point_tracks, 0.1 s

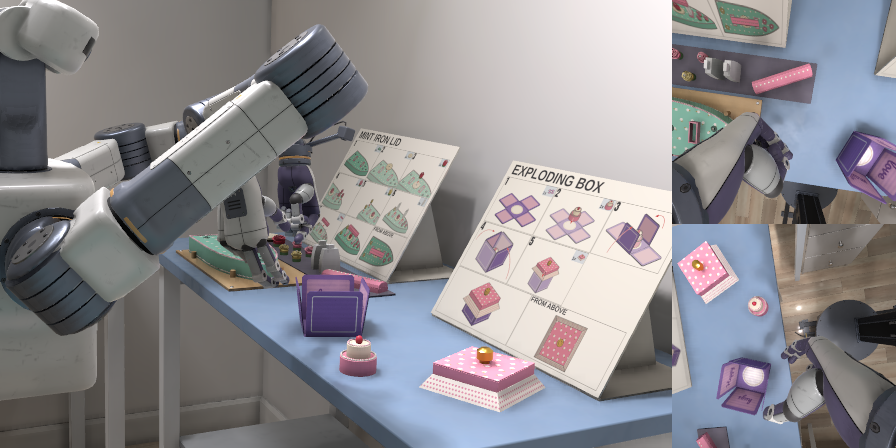R -83 41 1370, 41 51 76, -7 84 -53, 79, tips 15 0 125, 23 93 126, 6 94 125, -10 40 66, -22 39 59. L -69 24 1636, -18 76 -62, -27 -64 -72, 0, tips 21 -44 81, 18 -47 124, 6 -44 74, -10 -40 66, -22 -38 59. Base. Camera 434, 4 -98 -18
0: (240.7, 208.8, 1.279)
1: (282.8, 222.7, 1.397)
2: (276.4, 279.3, 1.344)
3: (0.015, 0.000, 0.125)
4: (0.023, 0.093, 0.126)
5: (0.006, 0.094, 0.125)
6: (-0.010, 0.040, 0.066)
7: (-0.022, 0.039, 0.059)
10: (309.3, 186.6, 1.710)
11: (294.6, 232.7, 1.629)
12: (298.0, 239.8, 1.643)
13: (0.021, -0.044, 0.081)
14: (0.018, -0.047, 0.124)
15: (0.006, -0.044, 0.074)
16: (-0.010, -0.040, 0.066)
17: (-0.022, -0.038, 0.059)
base: (0.000, 0.000, 0.000)

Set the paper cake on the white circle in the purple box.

0: (259.7, 207.2, 1.263)
1: (287.9, 232.8, 1.379)
2: (291.9, 275.4, 1.331)
3: (0.015, 0.012, 0.125)
4: (0.023, 0.082, 0.126)
5: (0.006, 0.082, 0.125)
6: (-0.010, 0.040, 0.067)
7: (-0.021, 0.039, 0.059)
10: (309.2, 186.7, 1.710)
11: (294.5, 232.8, 1.629)
12: (297.9, 239.9, 1.643)
15: (0.006, -0.043, 0.074)
16: (-0.010, -0.040, 0.067)
